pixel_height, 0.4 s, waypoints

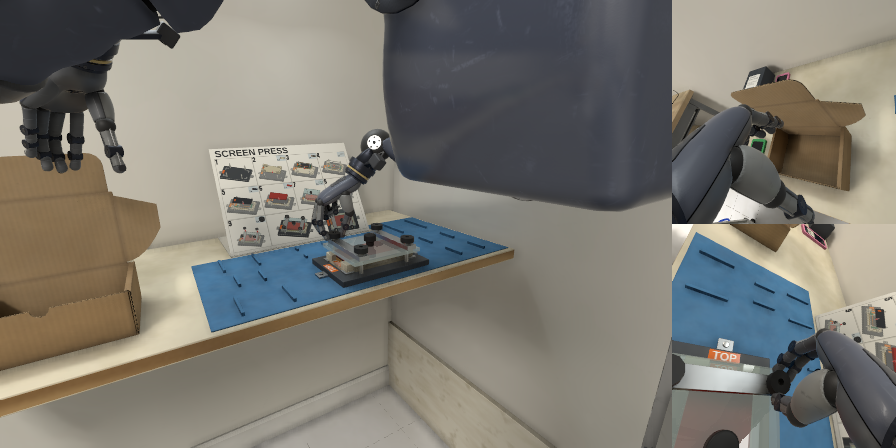R -10 231 744, 1 100 0, -100 1 -8, 18, tips 12 31 123, 25 65 125, 6 63 124, -11 43 56, -22 42 51. L -343 35 473, 0 100 0, 90 0 -44, 96, tips 15 12 123, 21 -106 124, 4 -106 125, -13 -107 122, -28 -104 102. Camera 301, -1 27 96, 100 3 0

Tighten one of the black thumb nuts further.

R334232072500552501485t515531487i497483494m500487494r500500500l501499501 L091162267500500500500
